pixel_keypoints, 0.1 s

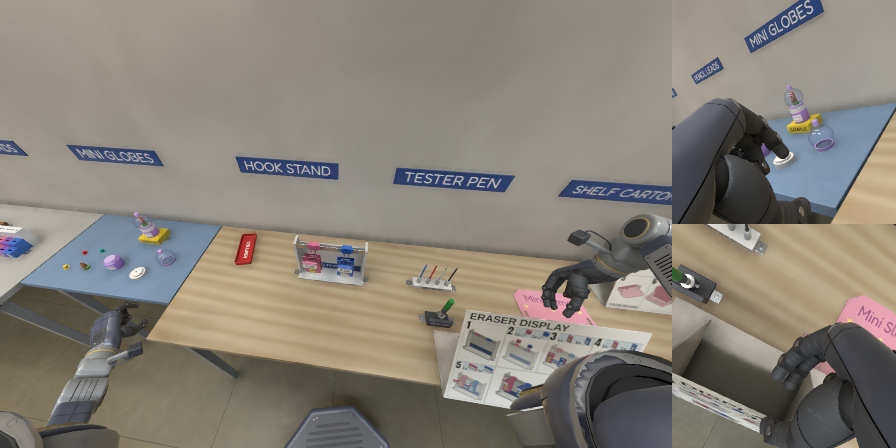R 558 208 560, -26 96 10, 14 -7 99, 32, tips 15 23 125, 23 71 126, 7 70 126, -10 40 66, -21 39 59. L -603 276 684, -10 7 99, 50 86 -1, 25, tips 15 -19 125, 15 -74 125, 6 -43 75, -10 -40 66, -21 -39 60. Base. Camera 830, 0 -70 -71

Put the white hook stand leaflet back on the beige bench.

R738555499729628506713617493t500500500i500500500m500500500r500500500l499500500 L250651503289643498284626500t500500500i499500500m500500500r500500500l501500499 B500500500
